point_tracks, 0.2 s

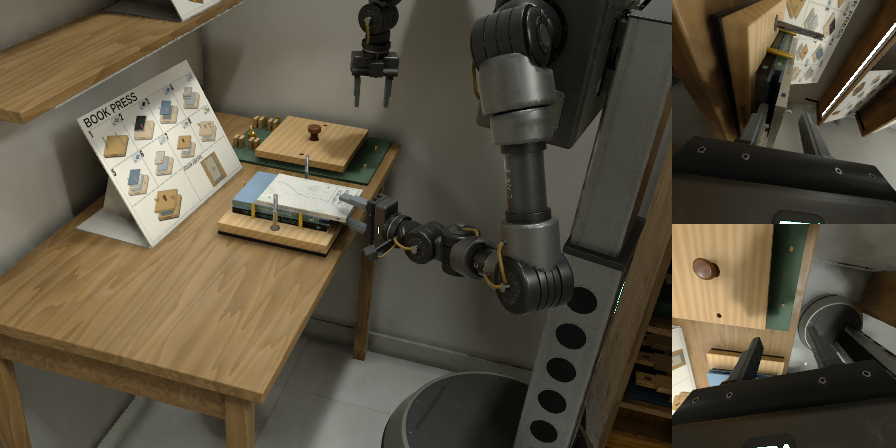R 87 -302 1795, -6 86 51, 99 0 10, 62. L 21 -32 1561, -77 -33 55, 1 -86 -50, 44. Base. Camera 854, 6 -86 -51
0: (374.3, 53.1, 1.733)
1: (353.9, 100.2, 1.791)
2: (386.6, 100.9, 1.799)
10: (390.0, 226.7, 1.495)
11: (345.1, 195.1, 1.545)
12: (344.6, 221.0, 1.577)
base: (0.000, 0.000, 0.000)

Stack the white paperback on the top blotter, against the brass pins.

0: (374.5, 53.0, 1.733)
1: (354.0, 100.1, 1.790)
2: (386.7, 100.9, 1.799)
10: (403.8, 229.1, 1.488)
11: (358.2, 197.3, 1.538)
12: (357.5, 223.2, 1.570)
